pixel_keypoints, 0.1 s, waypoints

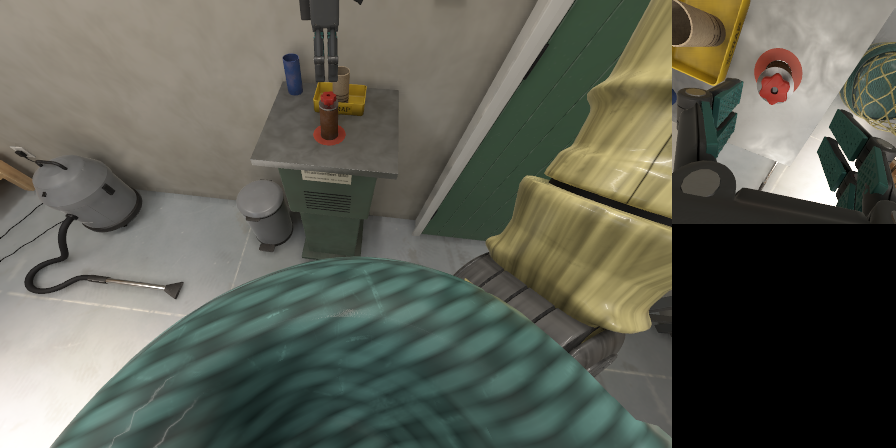R -23 -383 583, 0 49 87, 3 87 -49, 84. Base. Head -23 60. Camera 1411, 0 -50 -87

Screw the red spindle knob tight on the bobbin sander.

R487153458488236468489273465 B500500500 E500500
